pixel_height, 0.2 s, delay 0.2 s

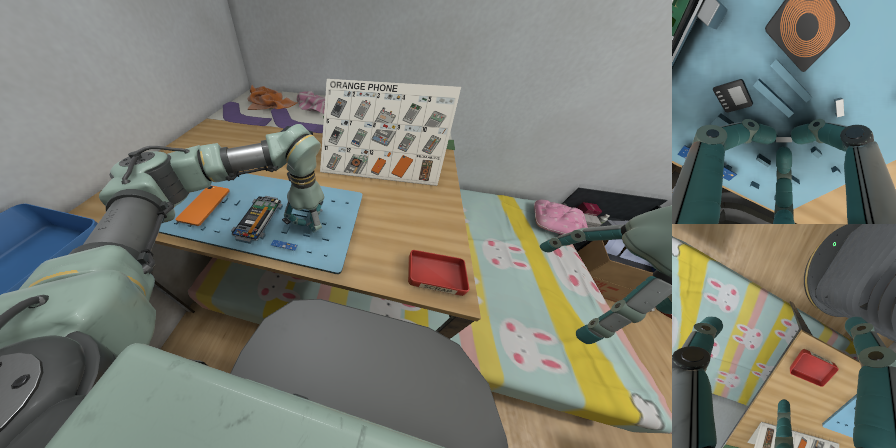R 377 304 141, 0 100 0, -97 0 26, 142, tips 0 -82 147, 71 41 147, -71 41 147. L -77 489 431, 1 100 -4, 50 3 87, 19, tips 0 18 133, 15 -9 133, -15 -8 133. Base. Camera 501, 0 75 66, 100 0 0

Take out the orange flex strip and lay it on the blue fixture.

R599290197 L301216034500495500498t500499500i499501500m500500501 B500500500
